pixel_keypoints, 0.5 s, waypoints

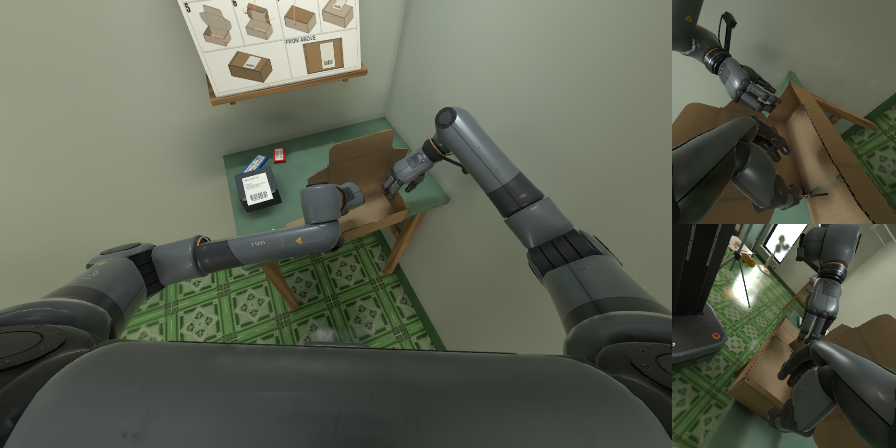R 192 -98 710, -5 43 90, -94 29 -19, 40, tips 17 18 123, 26 75 124, 6 75 124, -13 40 67. L 18 -44 673, -24 16 96, -83 47 -29, 44, tips 17 -16 123, 26 -77 125, 6 -77 125, -13 -40 66. Base. Head 2 58. Camera 1445, 0 -53 -85

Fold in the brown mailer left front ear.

R570409502563448497549451499t500506500i500494500m500493500r500500500 L513450480496485483510462483t500500500i500500500m500500500r500500500 B500500500 E499500
